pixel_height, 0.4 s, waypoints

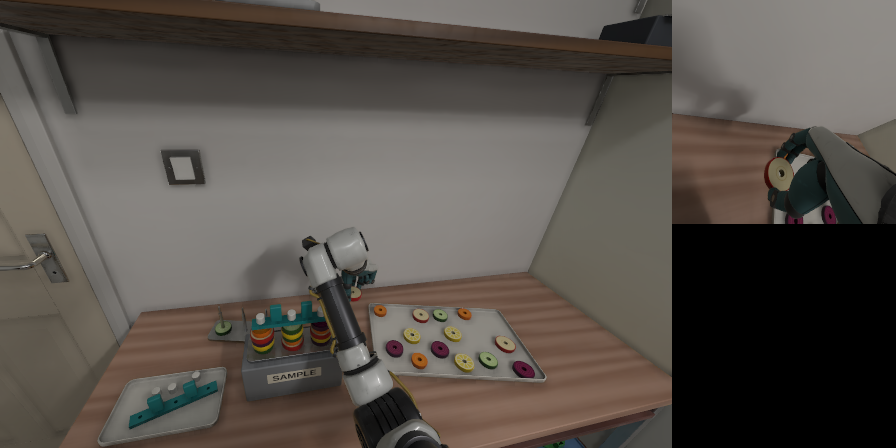R 62 477 559, -1 100 -1, 40 1 92, 41, tips 15 19 124, 24 74 125, 6 75 125, -10 40 59, -21 40 53. Base. Camera 622, 2 44 90, 100 -4 0

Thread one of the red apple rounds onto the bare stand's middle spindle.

R312283165500496500486t500511498i499494499m500494499r499502498l500501498 B500500500
